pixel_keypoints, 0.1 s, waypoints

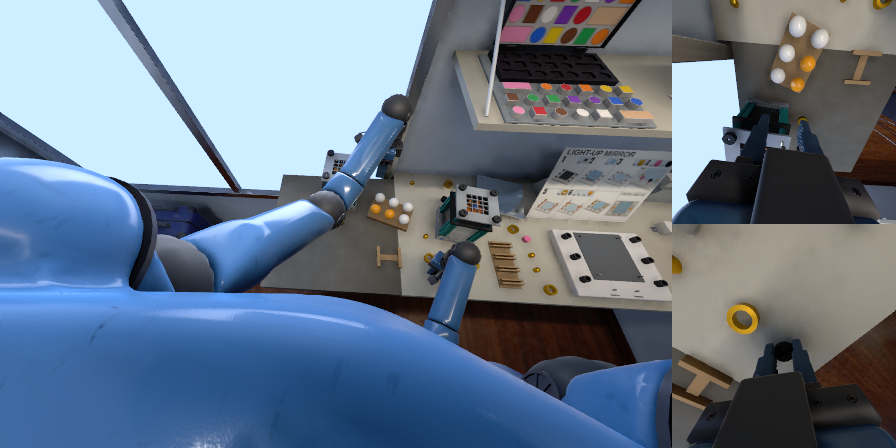R 373 187 847, 0 45 89, 75 59 -30, 25. L 156 -192 777, 0 45 89, -17 88 -44, 41. Base. Camera 871, 0 -45 -89

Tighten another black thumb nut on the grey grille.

R608546474591559473596564482 L533366532530416528527396527 B500500500
